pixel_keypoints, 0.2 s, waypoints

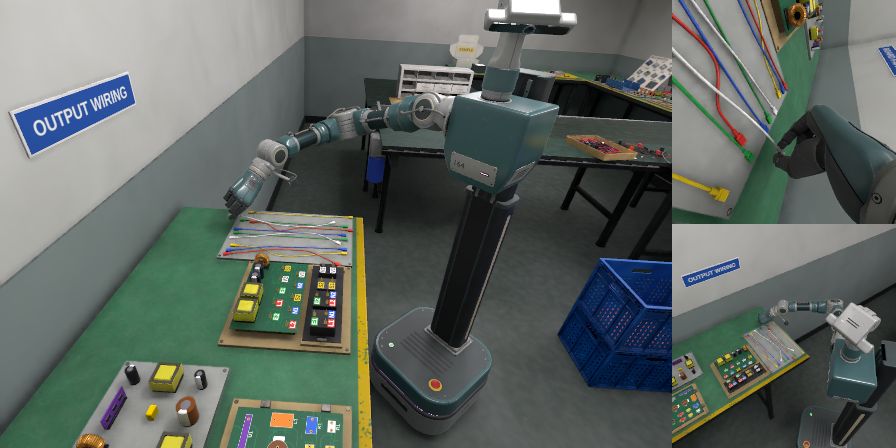R -313 -29 1088, -65 62 43, -5 54 -84, 0, tips 14 35 125, 16 57 126, 6 44 67, -10 41 60, -22 40 54. Base. Camera 1425, 5 -84 -54

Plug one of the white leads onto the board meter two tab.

R422422466404464473402471466t501507498i501493498m500500498r500500499l500501498 B500500500
